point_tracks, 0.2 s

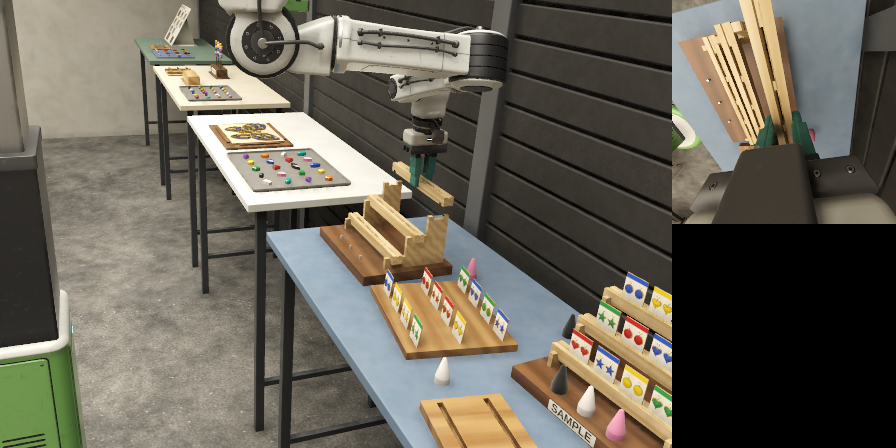R 204 -105 1548, -5 92 39, 94 -9 34, 23. Base. Camera 671, 5 -92 -38
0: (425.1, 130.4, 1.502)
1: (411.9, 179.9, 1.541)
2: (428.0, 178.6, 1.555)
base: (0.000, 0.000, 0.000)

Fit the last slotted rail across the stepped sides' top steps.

0: (419.7, 135.8, 1.503)
1: (410.8, 184.7, 1.546)
2: (418.3, 184.1, 1.553)
